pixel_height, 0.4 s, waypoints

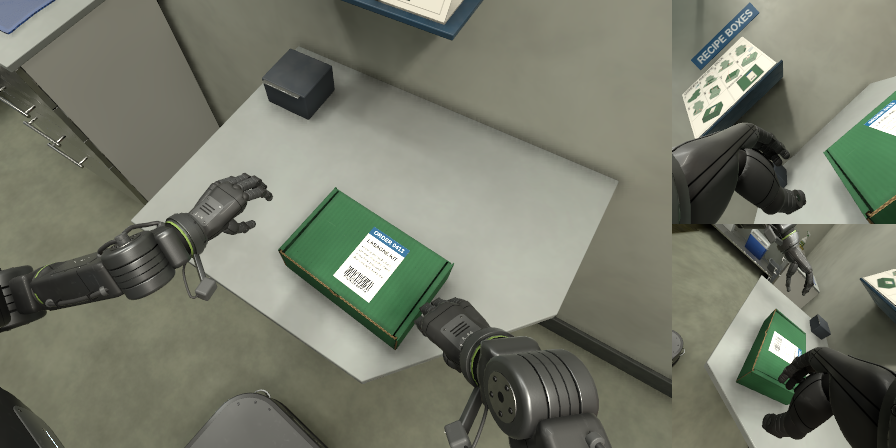R 92 585 116, 9 100 2, -56 4 83, 40, tips 13 13 104, 18 66 105, 3 66 106, -10 66 102, -24 68 92. L -176 584 334, 33 85 42, -53 53 -67, 40, tips 13 -13 105, 18 -66 106, 3 -65 105, -10 -66 102, -23 -68 92. Base. Camera 751, -7 89 46, 100 8 0

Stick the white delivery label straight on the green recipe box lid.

done
